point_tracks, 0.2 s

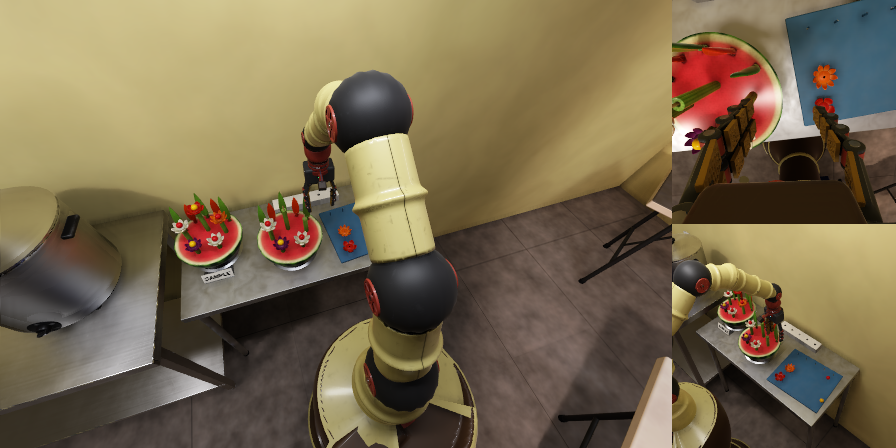R -55 -76 979, -1 59 81, 98 -17 13, 71. Camera 982, 0 -59 -80
0: (318.2, 177.0, 0.882)
1: (306.8, 203.7, 0.972)
2: (332.1, 199.6, 0.985)

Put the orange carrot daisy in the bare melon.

0: (330.6, 182.2, 0.917)
1: (318.8, 207.2, 1.009)
2: (343.1, 203.5, 1.019)
